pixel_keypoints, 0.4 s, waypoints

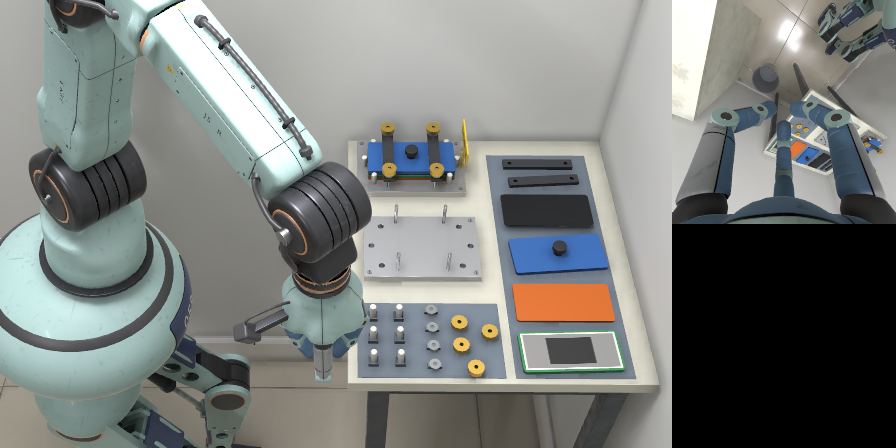R -14 150 1027, 1 64 77, -1 -77 64, 19, tips 0 -19 146, 14 8 147, -14 8 147. Base. Camera 1209, -1 -64 -77

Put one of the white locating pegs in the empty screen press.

R485601500487716498487668501t500500500i501501500m499501500 B587506500
